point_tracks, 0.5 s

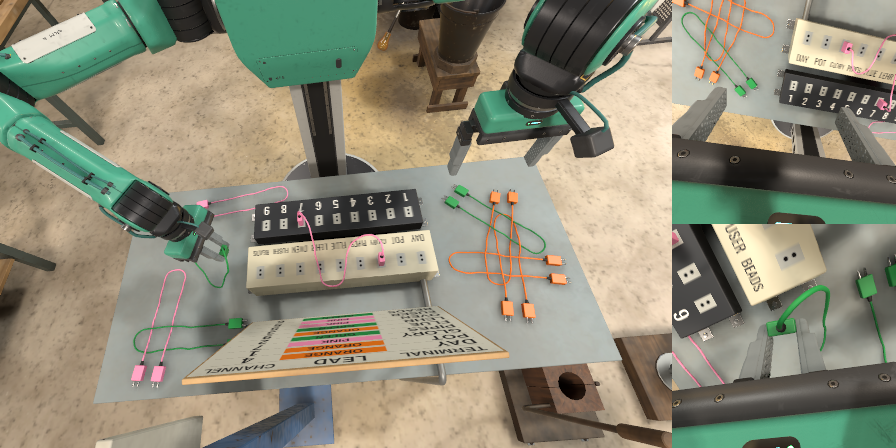R -269 62 721, 34 45 83, -17 89 -42, 24. L 241 -96 477, 7 44 90, -99 11 2, 110. Camera 818, -7 -44 -90
0: (180.6, 227.1, 0.622)
1: (222.4, 241.1, 0.730)
2: (216.3, 258.6, 0.712)
10: (531.2, 98.3, 0.369)
11: (449.7, 165.4, 0.478)
12: (534.6, 155.5, 0.475)

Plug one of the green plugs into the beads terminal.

0: (206.2, 252.2, 0.639)
1: (250.9, 261.3, 0.735)
2: (250.4, 269.4, 0.727)
10: (531.2, 98.6, 0.369)
11: (449.8, 165.8, 0.478)
12: (534.7, 155.8, 0.476)
